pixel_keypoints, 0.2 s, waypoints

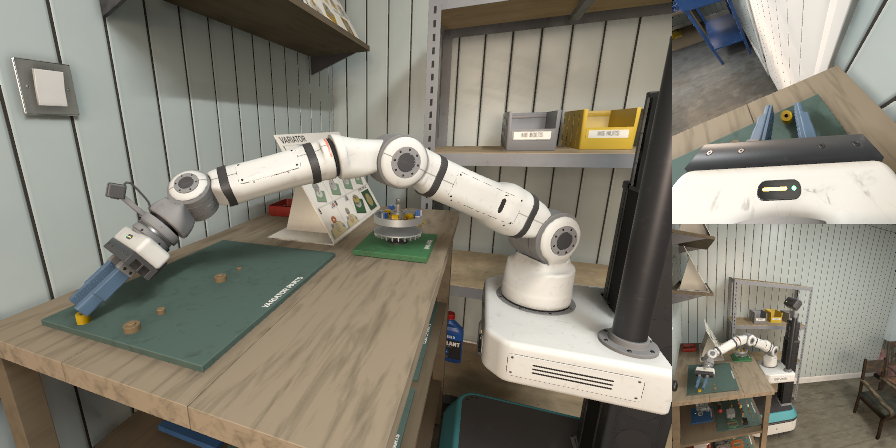R -367 113 519, -55 72 -41, -71 -16 68, 30. Base. Camera 1117, -2 -97 -26

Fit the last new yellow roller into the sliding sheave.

R314538513257637515248621513 B500500500
